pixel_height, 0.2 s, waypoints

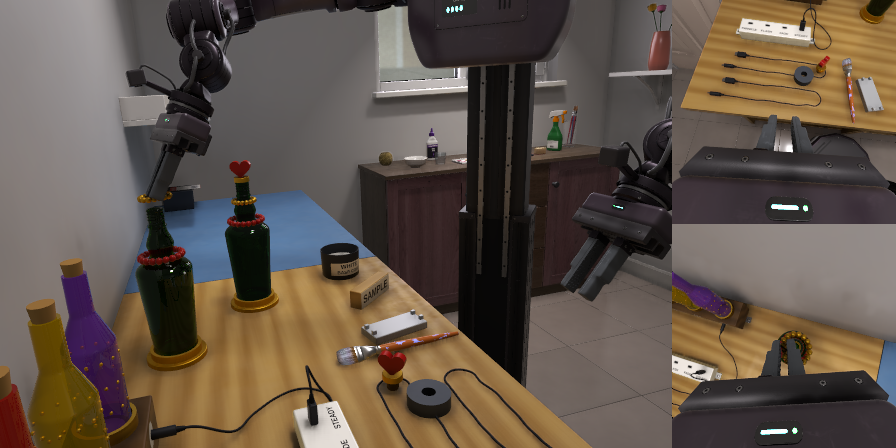R -283 141 741, -40 86 -30, -59 1 81, 9. L 300 265 588, -61 77 -20, -31 0 95, 20. Base. Camera 429, -2 27 96, 100 6 0

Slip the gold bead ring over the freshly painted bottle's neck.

R154196279500500501512 L580284164500500499500 B500500500
